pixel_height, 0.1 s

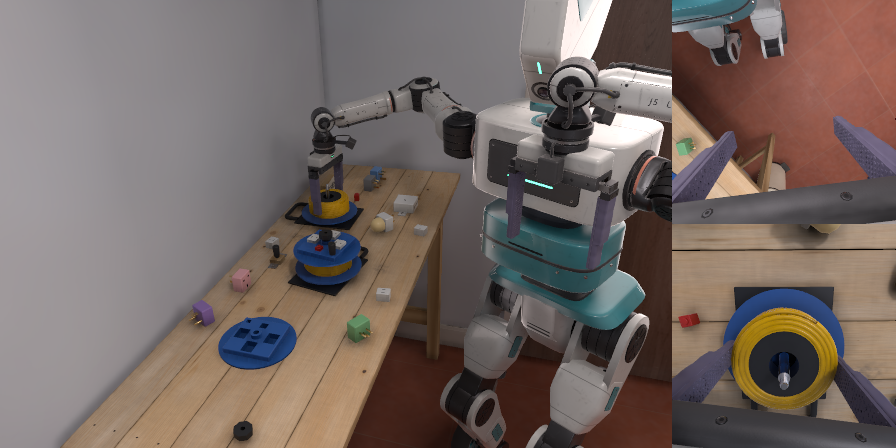R -70 740 1539, 0 100 0, -49 0 -87, 122. L 316 470 773, 0 100 0, 65 0 -76, 128. Base. Camera 794, -3 47 88, 100 7 0

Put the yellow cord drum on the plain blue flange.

R328201054500500500506 L551243325 B500500500
